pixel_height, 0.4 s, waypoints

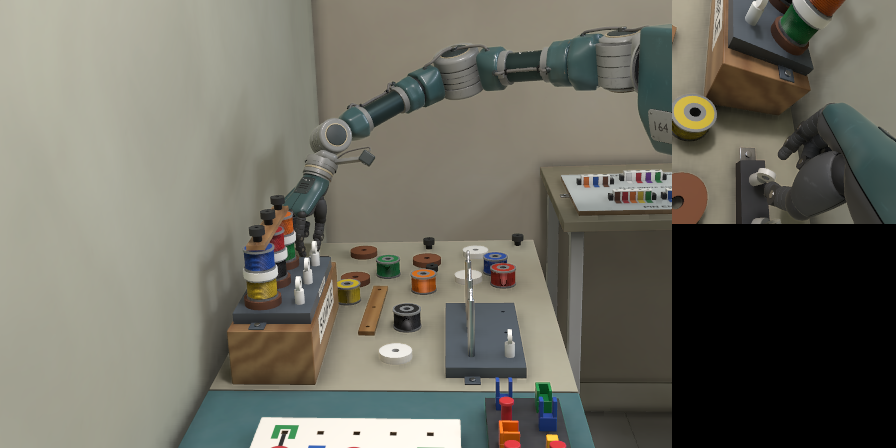R -83 540 1592, -1 100 0, -60 -1 -80, 14, tips 15 26 124, 15 68 126, 7 43 74, -10 41 66, -21 39 59. Base. Camera 620, -2 30 95, 100 6 0

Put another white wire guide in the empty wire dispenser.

R309255061501500500492t500505500i500493500m500500500r500500500l501500499 B500500500
